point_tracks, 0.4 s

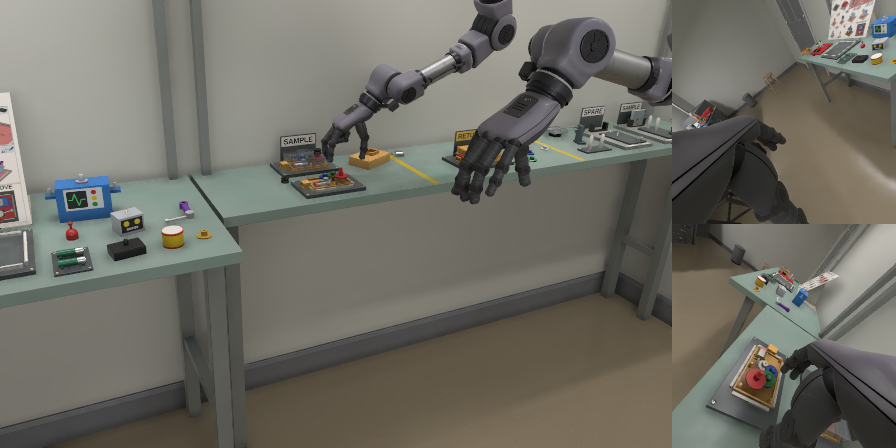R 29 -183 1637, -5 91 41, -95 8 -30, 76, tips 15 4 124, 25 95 125, 5 96 125, -11 40 66, -27 38 59. L 233 -58 902, -3 91 42, 90 -16 41, 96, tips 15 12 123, 26 -105 124, 5 -106 125, -16 -106 122, -40 -102 103. Base. Camera 587, 3 -91 -41
0: (348.6, 110.2, 1.588)
1: (362.8, 153.7, 1.651)
2: (328.7, 155.3, 1.623)
3: (0.015, 0.004, 0.124)
4: (0.025, 0.095, 0.125)
5: (0.005, 0.096, 0.125)
6: (-0.011, 0.040, 0.066)
7: (-0.027, 0.038, 0.059)
10: (504.8, 102.4, 0.852)
11: (523.5, 178.1, 0.926)
12: (461.2, 188.7, 0.878)
13: (0.015, 0.012, 0.123)
14: (0.026, -0.105, 0.124)
15: (0.005, -0.106, 0.125)
16: (-0.016, -0.106, 0.122)
17: (-0.040, -0.102, 0.103)
base: (0.000, 0.000, 0.000)

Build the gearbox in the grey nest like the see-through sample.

0: (362.0, 98.5, 1.667)
1: (371.7, 142.3, 1.711)
2: (347.5, 139.8, 1.723)
3: (0.015, 0.015, 0.125)
4: (0.023, 0.077, 0.126)
5: (0.005, 0.078, 0.125)
6: (-0.012, 0.040, 0.065)
7: (-0.027, 0.037, 0.059)
